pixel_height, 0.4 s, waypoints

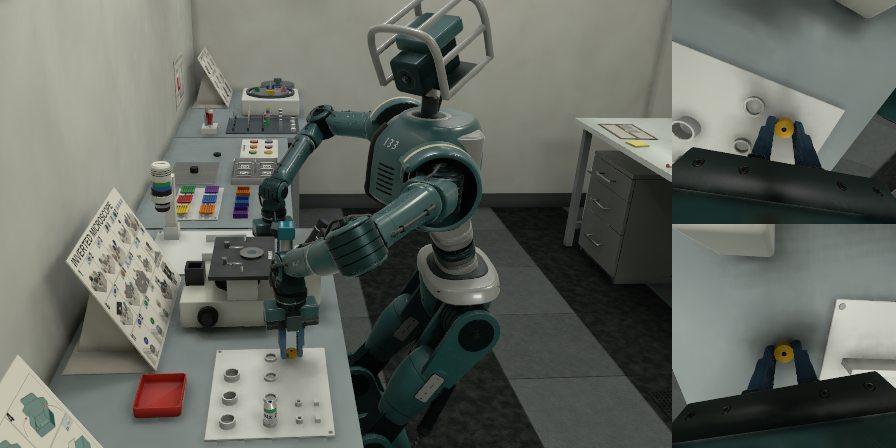R -154 833 1698, -2 100 0, -94 -1 -35, 24. L -73 818 1219, 2 100 0, 97 -1 23, 24. Base. Camera 847, 1 39 92, 100 -3 0

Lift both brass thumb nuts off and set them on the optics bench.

R272259012500500500491 L290355017500500500491 B500500500
